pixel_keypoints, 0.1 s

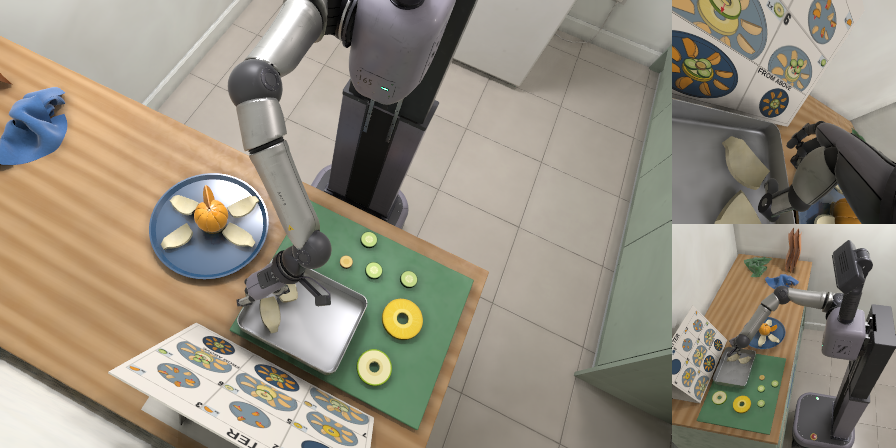R -148 156 961, -11 42 90, -94 26 -23, 31, tips 12 10 91, 13 70 92, 5 36 62, -8 34 55. Base. Camera 1016, 10 -42 -90

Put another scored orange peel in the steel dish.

R414547513430569514405587509t501500500i500500500m500500500r500500500 B500500500
